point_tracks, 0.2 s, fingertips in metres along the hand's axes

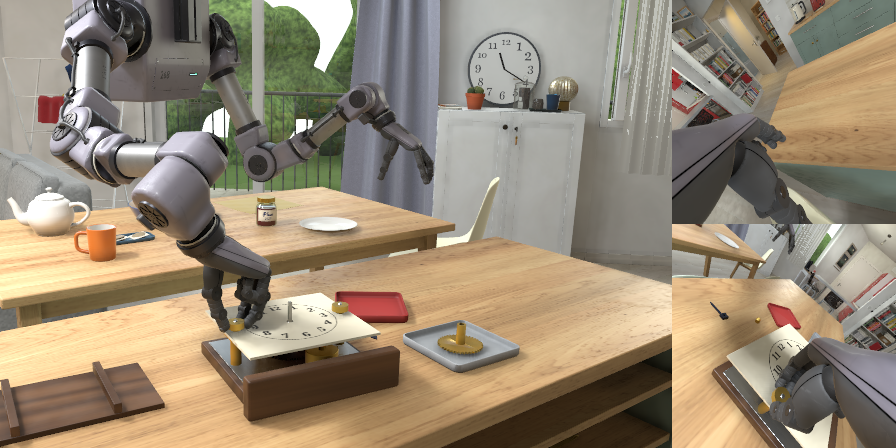R -145 136 958, -2 97 23, 72 -15 67, 16, tips 16 31 124, 22 61 125, 5 63 125, -12 43 56, -28 40 51. L 172 -118 1699, -2 97 23, -95 -9 29, 96, tips 15 12 123, 26 -105 124, 5 -106 125, -16 -106 122, -40 -102 103. Base. Camera 1301, 2 -97 -23
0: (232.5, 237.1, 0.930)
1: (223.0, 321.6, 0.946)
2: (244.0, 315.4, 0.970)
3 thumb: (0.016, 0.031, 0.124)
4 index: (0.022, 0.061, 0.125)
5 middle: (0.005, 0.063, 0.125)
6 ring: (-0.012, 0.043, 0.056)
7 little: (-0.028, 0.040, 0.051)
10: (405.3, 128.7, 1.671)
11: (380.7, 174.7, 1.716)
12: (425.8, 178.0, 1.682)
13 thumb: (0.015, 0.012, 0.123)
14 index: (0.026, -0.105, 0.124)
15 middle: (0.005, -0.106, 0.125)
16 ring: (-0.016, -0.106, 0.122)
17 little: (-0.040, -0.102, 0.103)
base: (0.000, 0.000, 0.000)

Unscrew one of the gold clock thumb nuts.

0: (232.6, 237.4, 0.929)
1: (227.3, 320.6, 0.950)
2: (240.1, 317.0, 0.964)
3 thumb: (0.015, 0.043, 0.120)
4 index: (0.021, 0.055, 0.123)
5 middle: (0.005, 0.057, 0.123)
7 little: (-0.027, 0.040, 0.051)
